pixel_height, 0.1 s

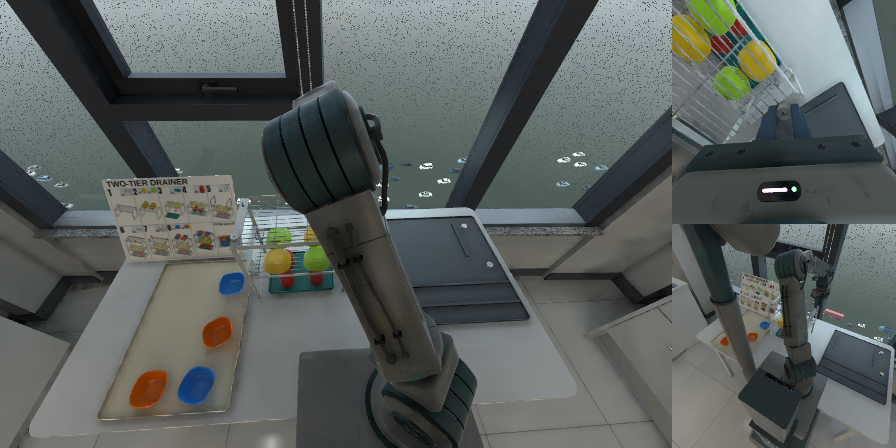R 14 492 541, 1 100 0, 47 0 88, 20. Base. Camera 790, 0 75 66, 100 0 0

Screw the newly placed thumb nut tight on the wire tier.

R340195299501561500480 B500500500
